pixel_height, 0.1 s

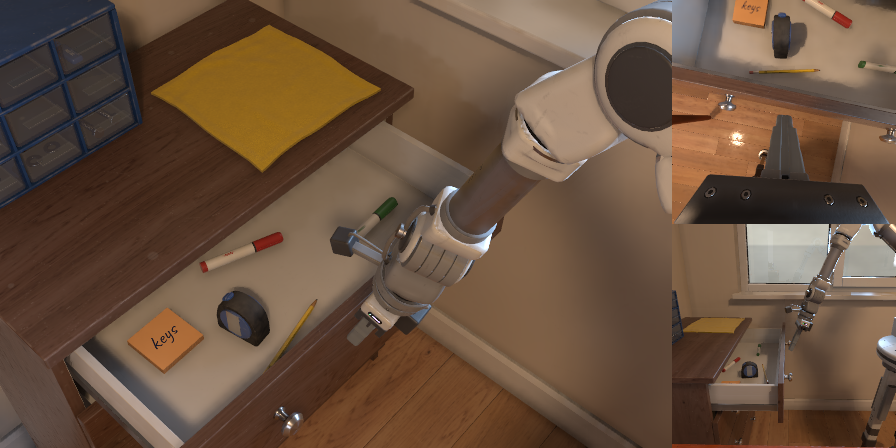R 24 827 576, -31 93 22, 58 0 81, 0. Camera 948, 0 74 68, 100 0 0

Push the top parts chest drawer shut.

R358347091500500500500
